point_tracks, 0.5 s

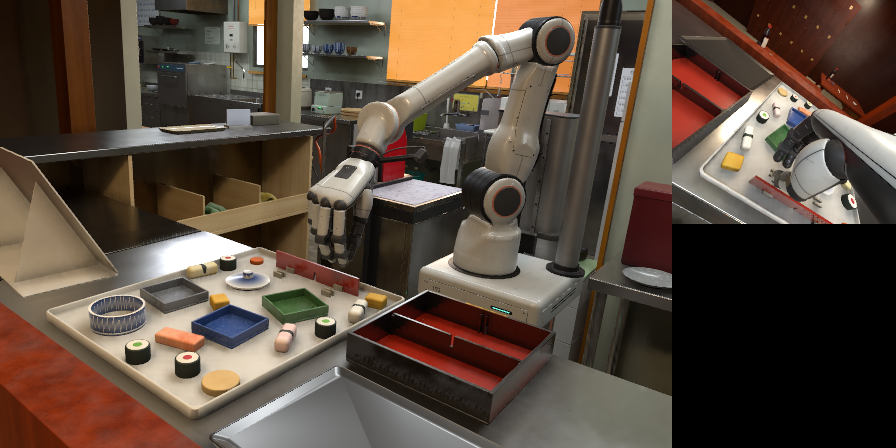R 16 61 1146, -5 97 25, -62 16 -76, 13, tips 21 50 176, 34 84 178, 9 84 178, -14 57 94, -30 55 84. Base. Camera 1407, 5 -96 -28
0: (346.3, 195.2, 1.116)
1: (348.0, 251.4, 1.158)
2: (338.1, 254.7, 1.133)
3: (0.021, 0.050, 0.176)
4: (0.034, 0.084, 0.178)
5: (0.009, 0.084, 0.178)
6: (-0.014, 0.057, 0.094)
7: (-0.030, 0.055, 0.084)
base: (0.000, 0.000, 0.000)

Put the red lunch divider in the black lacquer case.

0: (322.7, 192.8, 1.175)
1: (325.5, 245.7, 1.220)
2: (315.7, 249.1, 1.195)
